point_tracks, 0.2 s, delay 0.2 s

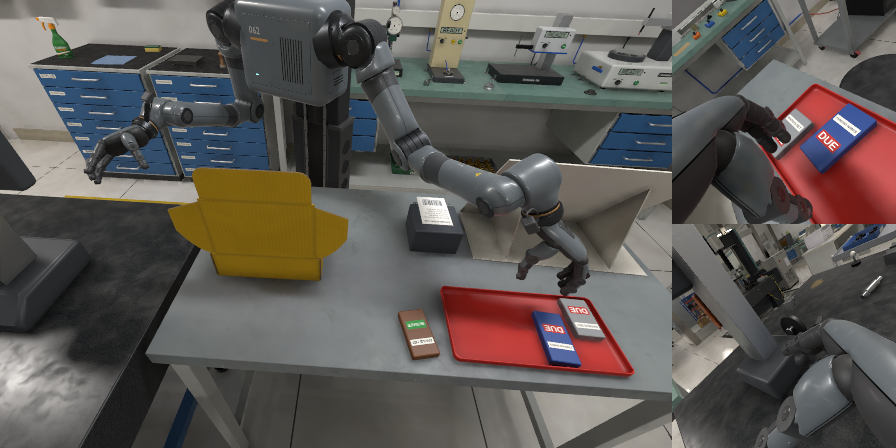R -541 -138 770, 29 88 -38, -94 20 -26, 96, tips 17 -13 122, 29 104 124, 6 107 125, -18 107 122. L 420 112 627, -9 80 59, -94 -27 22, 63, tips 17 -7 124, 27 -86 125, 6 -86 125, -16 -87 121. Base. Camera 584, 3 -75 -66
0: (115.8, 130.6, 0.816)
1: (142.7, 163.8, 0.785)
2: (90.0, 171.1, 0.755)
3: (0.017, -0.013, 0.122)
4: (0.029, 0.104, 0.124)
5: (0.006, 0.107, 0.125)
6: (-0.018, 0.107, 0.122)
10: (575.5, 232.1, 0.555)
11: (521.1, 272.4, 0.636)
12: (565.6, 284.9, 0.618)
13: (0.017, -0.007, 0.124)
14: (0.027, -0.086, 0.125)
15: (0.006, -0.086, 0.125)
16: (-0.016, -0.087, 0.121)
base: (0.000, 0.000, 0.000)

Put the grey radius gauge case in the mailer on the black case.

0: (115.8, 130.5, 0.816)
1: (142.7, 163.8, 0.785)
2: (90.0, 171.1, 0.755)
4: (0.029, 0.106, 0.124)
6: (-0.018, 0.107, 0.121)
10: (615.0, 250.7, 0.555)
11: (558.2, 291.7, 0.631)
12: (602.2, 299.1, 0.621)
13: (0.016, -0.006, 0.124)
14: (0.028, -0.086, 0.125)
16: (-0.017, -0.086, 0.121)
